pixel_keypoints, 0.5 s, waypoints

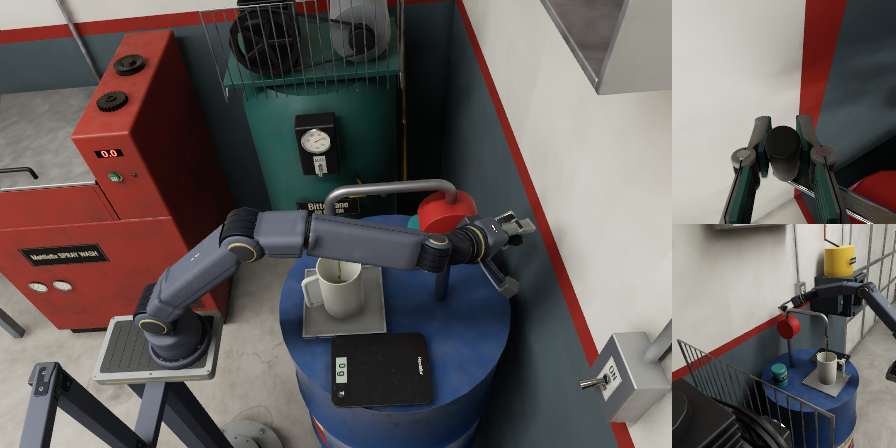R 340 14 925, 82 -14 56, -37 61 70, 21. Camera 1073, -9 -66 -75

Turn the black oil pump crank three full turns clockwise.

R627594616663583633650593620
